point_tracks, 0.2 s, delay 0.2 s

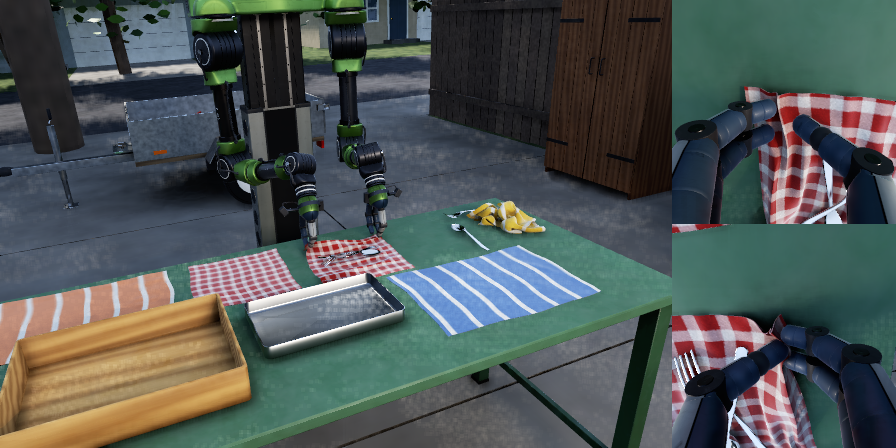R -78 56 1529, 3 91 42, -30 -39 87, 0, tips 0 -5 142, 12 6 145, -12 6 144. L 129 20 1588, 4 90 43, 33 39 -86, 13, tips 0 16 146, 12 -15 147, -12 -15 147. Base. Camera 673, -5 -92 -39
0: (307.1, 205.1, 1.478)
1: (310.2, 243.1, 1.520)
2: (308.5, 240.3, 1.538)
3: (0.000, -0.005, 0.142)
4: (0.012, 0.006, 0.145)
5: (-0.012, 0.006, 0.144)
10: (376.0, 193.9, 1.536)
11: (378.2, 231.5, 1.573)
12: (373.9, 227.2, 1.602)
13: (0.000, 0.016, 0.146)
14: (0.012, -0.015, 0.147)
15: (-0.012, -0.015, 0.147)
base: (0.000, 0.000, 0.000)

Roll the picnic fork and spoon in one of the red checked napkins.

0: (307.1, 205.2, 1.478)
1: (310.2, 243.1, 1.520)
2: (308.5, 240.3, 1.537)
3: (0.000, 0.002, 0.138)
4: (0.012, -0.001, 0.142)
5: (-0.012, 0.000, 0.141)
10: (375.1, 193.8, 1.536)
11: (378.6, 232.6, 1.565)
12: (372.1, 226.2, 1.609)
13: (0.000, 0.023, 0.146)
14: (0.012, -0.022, 0.147)
15: (-0.012, -0.022, 0.146)
